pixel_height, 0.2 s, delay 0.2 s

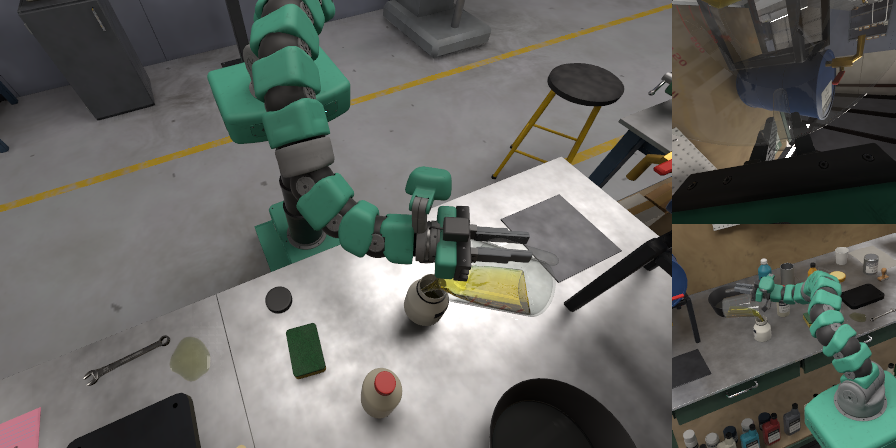R 262 436 261, 97 -14 -19, 20 0 98, 22. Camera 724, -3 82 58, 100 3 0

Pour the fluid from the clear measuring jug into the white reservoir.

R514243294498502492478
